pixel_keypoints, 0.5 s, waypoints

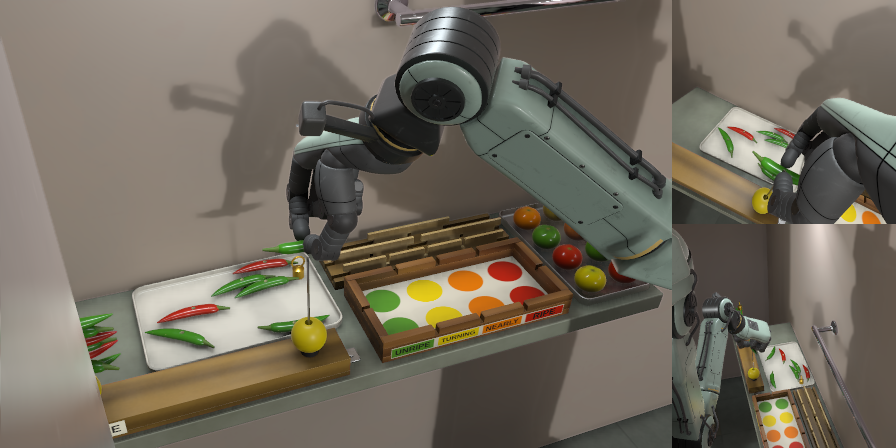R -29 25 708, -23 88 40, -36 -46 81, 1, tips 22 42 129, 24 69 131, 8 54 76, -13 52 67. Camera 1296, 1 -82 -57

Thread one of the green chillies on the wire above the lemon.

R498439540475595541469583535t501506497i501494497m500500501r500500501
